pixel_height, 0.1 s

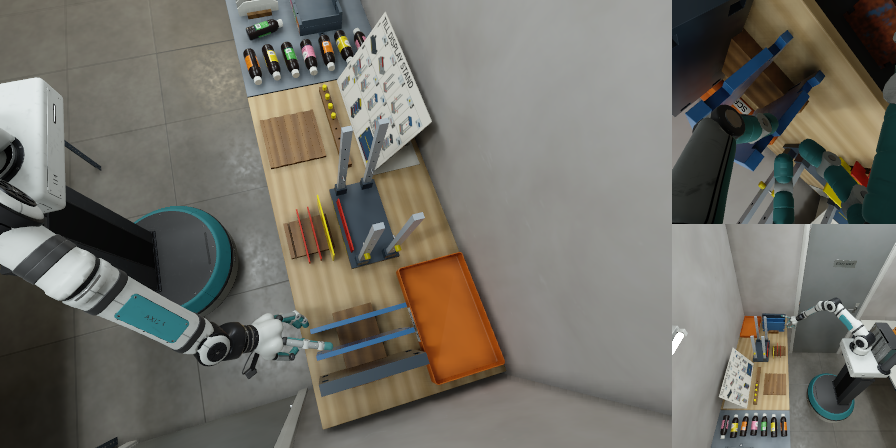R -65 900 -9, 70 71 8, -10 -1 99, 29, tips 0 -22 147, 112 -37 129, 13 18 147, -13 18 146, -113 -37 129. Base. Camera 1026, 3 95 31, 100 -3 0

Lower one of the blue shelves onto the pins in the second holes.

R302333120499501500501i499500501m500500500r500500500l500500500 B500500500
